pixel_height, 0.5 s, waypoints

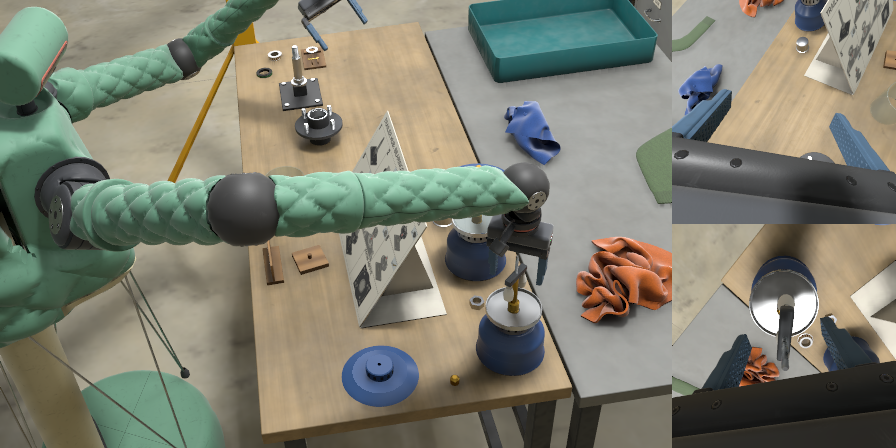R 252 1164 1170, 0 100 1, -92 0 39, 78. L -63 1038 1919, 53 66 -53, -84 31 -45, 110. Camera 1388, -5 65 75, 100 8 0

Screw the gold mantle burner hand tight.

R516272225500379500500 L342031351500500500500
